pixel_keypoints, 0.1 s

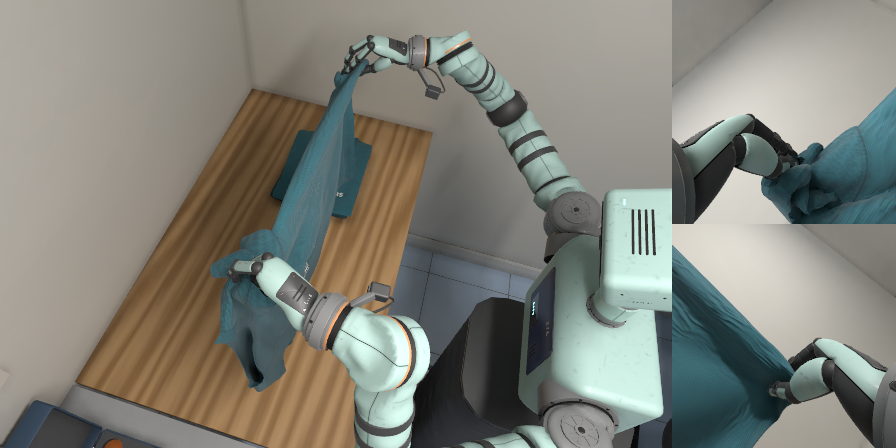R 29 -305 909, -80 32 52, -61 -46 -65, 0, tips 13 29 105, 18 41 105, 4 42 107. L -114 64 577, -70 2 71, 52 70 49, 0, tips 13 -33 105, 18 -42 105, 4 -43 106. Base. Camera 2061, 5 -55 -83

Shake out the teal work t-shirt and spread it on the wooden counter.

R572257545523305541517295542t506540477i497475485m502485491 L487619578430613565421599566t506464477i497524486m500515491 B500500500
